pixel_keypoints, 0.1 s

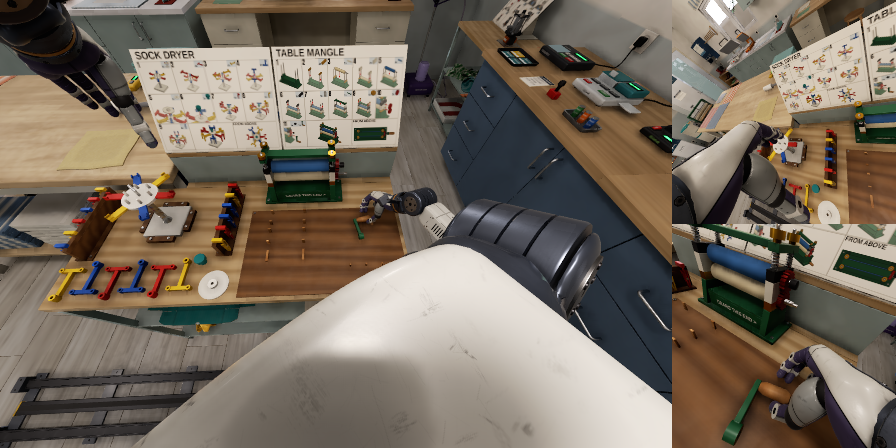R 110 -32 803, -40 59 70, -27 -81 52, 34, tips 15 22 124, 24 71 125, 6 71 125, -10 40 66, -21 39 60. L -317 -165 361, 0 54 84, 63 66 -42, 96, tips 15 12 123, 21 -106 124, 4 -106 125, -13 -107 122, -28 -104 102. Base. Head -39 57. Camera 692, 0 -54 -84

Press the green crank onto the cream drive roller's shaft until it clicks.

R547456520532500515526478521t500499500i500500500m500500500r500500500l500500500 L228204501 B500500500 E500500
